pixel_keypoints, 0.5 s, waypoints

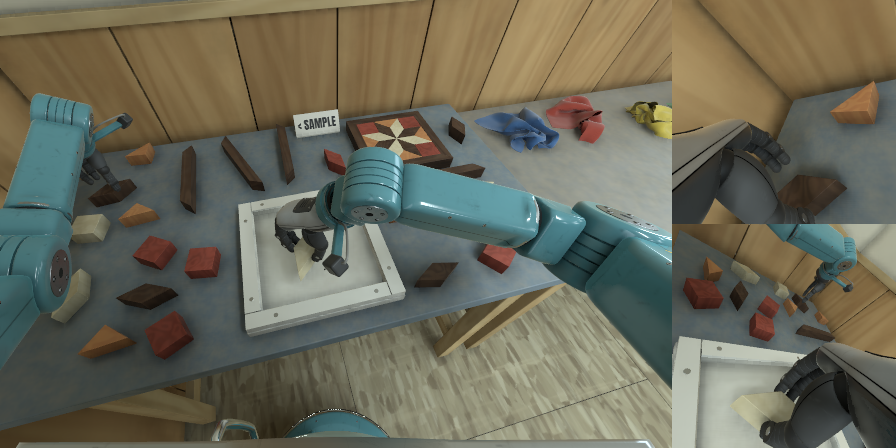R -57 45 506, 0 61 79, -86 -40 31, 31, tips 15 23 124, 21 69 125, 4 70 125. L -533 -98 661, 0 60 80, 91 33 -25, 56, tips 15 -11 124, 21 -82 125, 4 -83 125. Base. Camera 519, 0 -61 -80

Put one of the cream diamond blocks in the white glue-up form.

R463482548477551544461538534t501515496i500490497m500495498 L229369500281443499256427501t500500500m500501500 B500500500
